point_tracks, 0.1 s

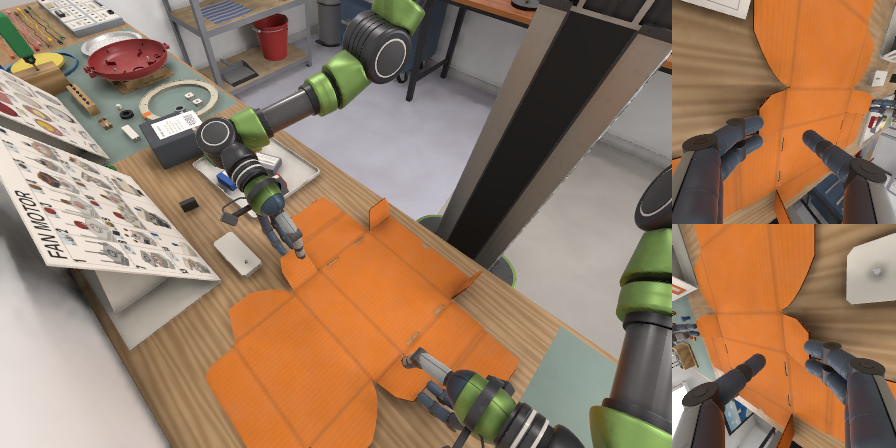R -86 48 614, 38 83 40, -56 -14 82, 42, tips 0 -29 145, 12 30 147, -12 30 147. L 129 236 477, -40 14 91, -55 -83 -11, 42, tips 0 29 145, 12 -30 147, -12 -30 147. Base. Camera 1391, 1 -59 -80
0: (262.1, 194.2, 0.565)
1: (298.6, 250.6, 0.588)
2: (284.6, 244.1, 0.639)
3: (0.000, -0.029, 0.145)
4: (0.012, 0.030, 0.147)
5: (-0.012, 0.030, 0.147)
10: (484.6, 408.7, 0.369)
11: (408.6, 361.5, 0.474)
12: (429.8, 393.0, 0.481)
13: (0.000, 0.029, 0.145)
14: (0.012, -0.030, 0.147)
15: (-0.012, -0.030, 0.147)
base: (0.000, 0.000, 0.000)

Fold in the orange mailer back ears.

0: (268.3, 195.0, 0.541)
1: (305.8, 253.3, 0.566)
2: (291.9, 247.1, 0.613)
4: (0.012, 0.025, 0.146)
5: (-0.012, 0.025, 0.146)
10: (472.8, 389.3, 0.365)
11: (399.7, 347.1, 0.470)
12: (418.9, 376.0, 0.477)
14: (0.012, -0.025, 0.146)
15: (-0.012, -0.025, 0.146)
